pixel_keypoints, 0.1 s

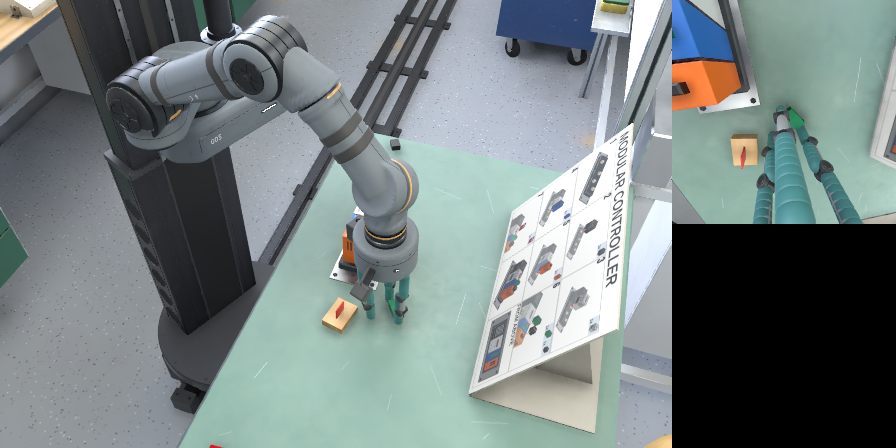R 87 146 1109, 6 67 74, 96 -24 13, 39. Camera 934, -3 -68 -74

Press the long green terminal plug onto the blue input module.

R548560500543626502554621498
